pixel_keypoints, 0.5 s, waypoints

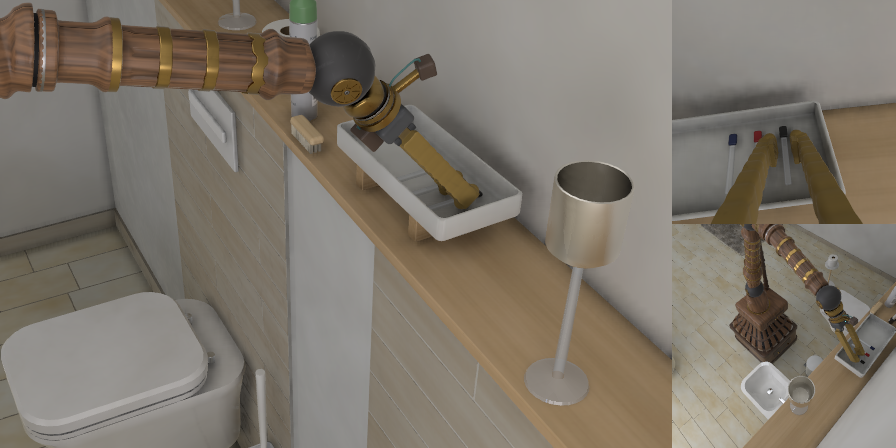R 179 -56 1525, 55 44 71, 49 52 -71, 20. Camera 934, 1 -81 -59

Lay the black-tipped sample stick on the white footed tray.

R547329453575375466606414446
